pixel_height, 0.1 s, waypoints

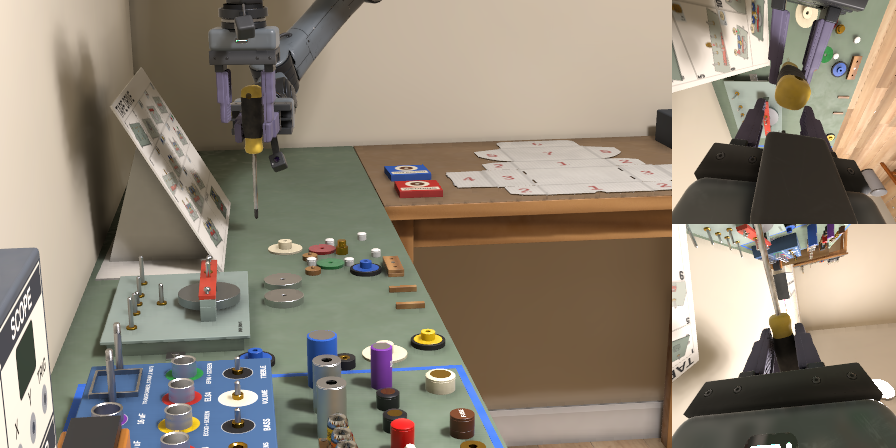R -128 310 1617, -8 6 -99, 100 -1 -8, 31. L -133 275 1574, 0 100 0, 100 0 -9, 52. Base. Camera 526, 0 27 96, 100 2 0

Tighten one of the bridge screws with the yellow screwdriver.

R253131215500500500469 L249109250501499501500 B500500500
